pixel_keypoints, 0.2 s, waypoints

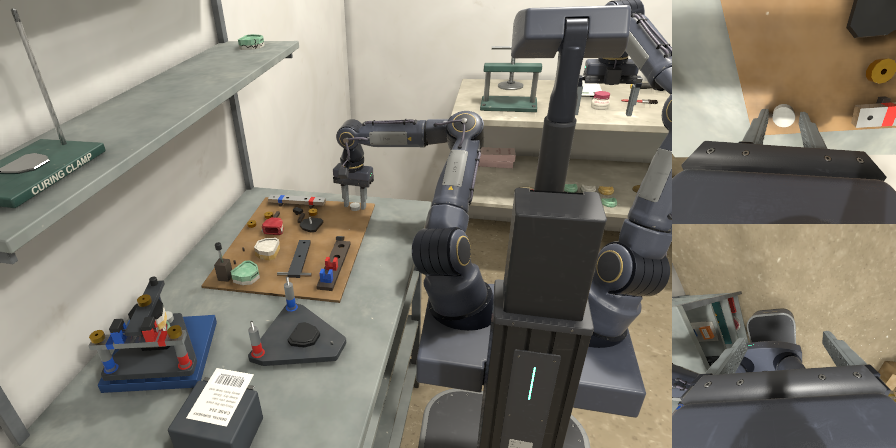R 667 -285 1293, 7 85 52, 96 8 -26, 110. L 57 -62 1561, 7 85 52, -92 -15 37, 44. Base. Camera 799, -7 -85 -53

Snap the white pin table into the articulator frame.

R773257500736328500792330500 L516415500508466500528470500 B500500500
